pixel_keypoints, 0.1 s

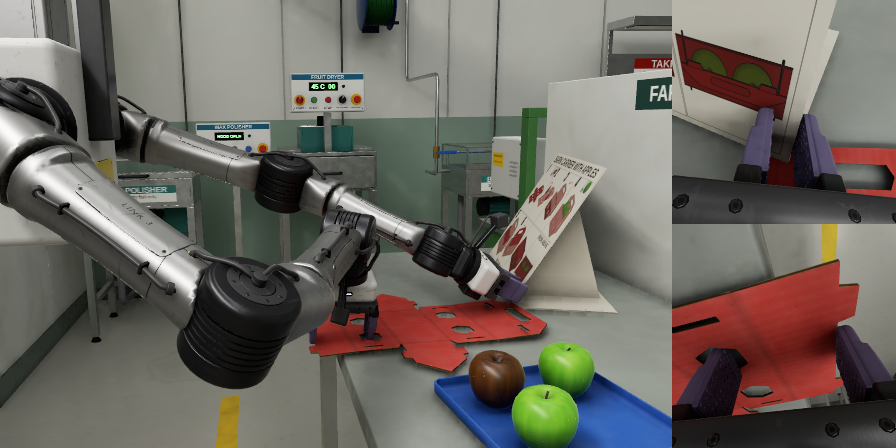R 8 174 944, -6 91 42, -99 -1 -13, 81. L 332 120 1087, 87 41 28, 13 36 -92, 21. Base. Camera 1209, -2 -98 -18

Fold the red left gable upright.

R505564506528660506470659508 L623557501678601503671588498 B500500500
